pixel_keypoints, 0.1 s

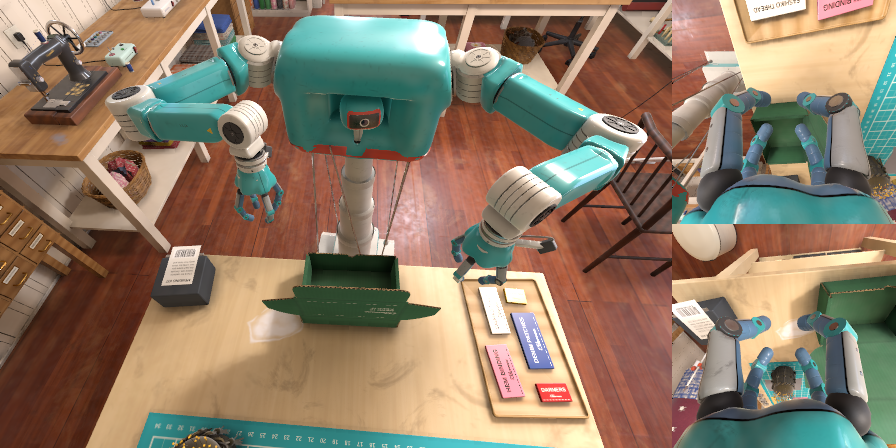R -171 -29 714, -1 71 70, 59 57 -57, 43, tips 0 -28 123, 28 0 123, 0 28 123, -28 0 123. L 265 87 606, 3 58 82, 58 66 -48, 43, tips 0 28 123, 28 0 123, 0 -29 123, -29 0 123. Base. Camera 1683, -2 -58 -81

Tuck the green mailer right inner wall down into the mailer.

R416416500421471497431490503t500501500i500500500m500500500r500500500 L657516500645582502622550498t500500500i500500500m500500500r500500500 B507501485
